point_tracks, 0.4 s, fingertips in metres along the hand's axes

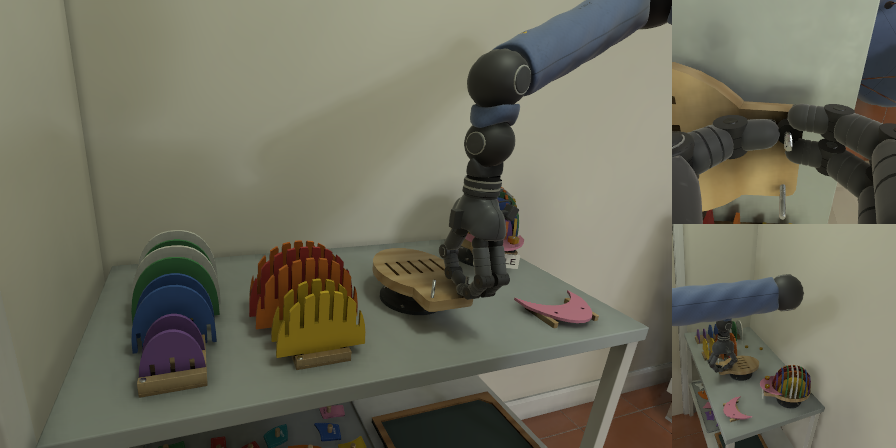R 233 119 737, -5 95 32, 32 31 -89, 5, tips 0 -15 158, 15 12 160, -15 12 160. Camera 1216, 5 -95 -32
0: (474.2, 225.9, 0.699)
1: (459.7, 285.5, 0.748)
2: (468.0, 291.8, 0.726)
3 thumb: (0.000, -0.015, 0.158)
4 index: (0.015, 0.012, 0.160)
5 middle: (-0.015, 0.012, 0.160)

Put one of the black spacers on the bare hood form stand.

0: (474.2, 227.1, 0.699)
1: (459.1, 286.1, 0.750)
2: (468.5, 293.3, 0.725)
3 thumb: (0.000, -0.017, 0.158)
4 index: (0.015, 0.015, 0.160)
5 middle: (-0.015, 0.014, 0.160)
